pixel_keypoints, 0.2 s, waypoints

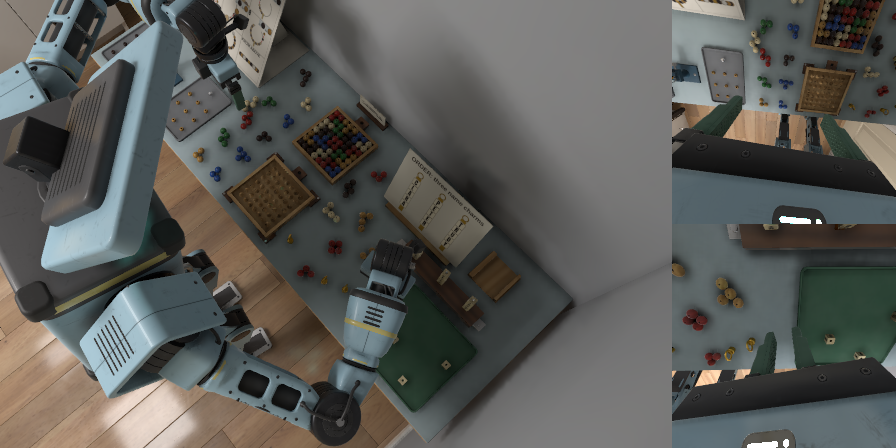R 111 146 1236, 1 37 93, 81 55 -23, 23. L -245 -309 1194, 3 33 94, 58 77 -29, 110. Base. Camera 1310, -3 -33 -94

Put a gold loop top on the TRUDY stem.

R525570516516583515531598516 L377242500 B500500500
